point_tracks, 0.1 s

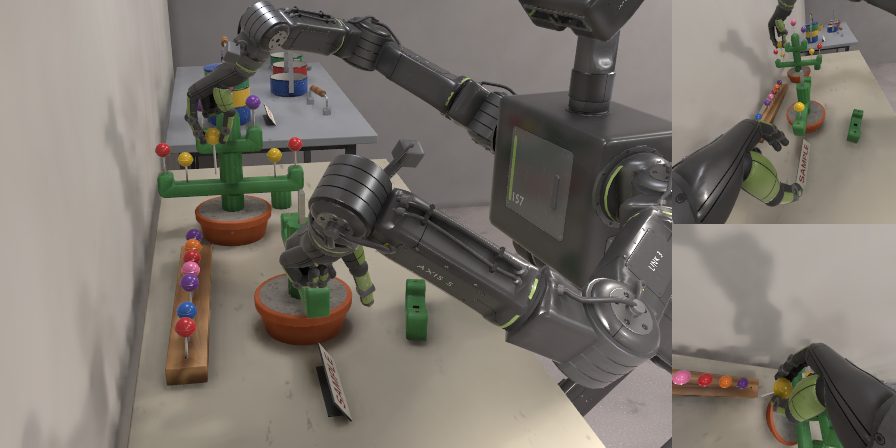R -223 -159 1296, 0 91 41, -96 -11 25, 21, tips 15 27 124, 24 61 126, 6 65 125, -10 42 60, -22 41 54. L 11 75 886, 30 73 62, 68 30 -67, 58, tips 15 -10 125, 24 -84 126, 6 -83 125, -10 -40 66, -21 -40 59. Base. Camera 640, 0 -92 -40
0: (206.6, 68.4, 1.248)
1: (221.8, 136.0, 1.291)
2: (200.8, 134.1, 1.302)
3: (0.015, 0.027, 0.124)
4: (0.024, 0.061, 0.126)
5: (0.006, 0.065, 0.125)
6: (-0.010, 0.042, 0.060)
7: (-0.022, 0.041, 0.054)
10: (312.9, 212.0, 0.812)
11: (366.0, 295.3, 0.860)
12: (322.4, 272.7, 0.912)
13: (0.015, -0.010, 0.125)
14: (0.024, -0.084, 0.126)
15: (0.006, -0.083, 0.125)
16: (-0.010, -0.040, 0.066)
17: (-0.021, -0.040, 0.059)
base: (0.000, 0.000, 0.000)

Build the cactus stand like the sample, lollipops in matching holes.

0: (224.8, 56.4, 1.215)
1: (236.3, 125.4, 1.263)
2: (222.2, 124.7, 1.267)
3: (0.016, 0.034, 0.123)
4: (0.023, 0.056, 0.125)
5: (0.006, 0.064, 0.124)
7: (-0.021, 0.041, 0.054)
10: (312.8, 212.1, 0.812)
11: (365.8, 295.3, 0.860)
12: (322.3, 272.7, 0.912)
15: (0.006, -0.084, 0.125)
